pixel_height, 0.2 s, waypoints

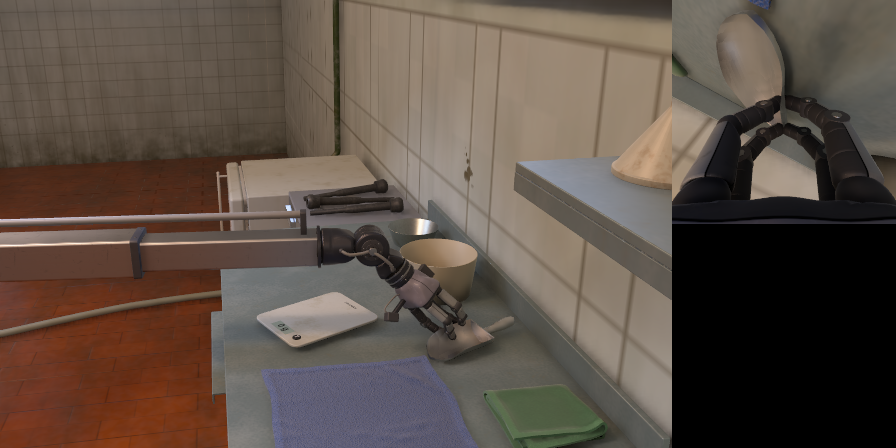R 230 679 1281, 69 73 -3, -43 44 79, 0, tips 19 -6 145, 18 7 146, -18 5 145, -18 -7 146. Camera 713, 0 33 94, 100 1 0

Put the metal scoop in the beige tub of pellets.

R453318053500500500500t500517490i500474485m500476485r500527484
